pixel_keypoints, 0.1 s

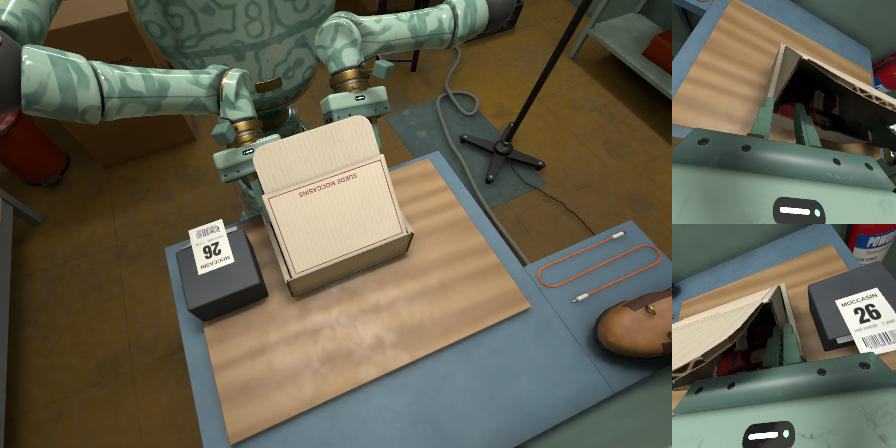R -108 -16 602, 32 94 12, -94 33 -8, 2. L 56 -112 641, 23 96 16, -90 27 -34, 28. Base. Camera 635, -2 -49 -87

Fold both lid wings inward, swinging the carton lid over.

R412382501441482500431487500 L530292502521397508542395519 B500500500
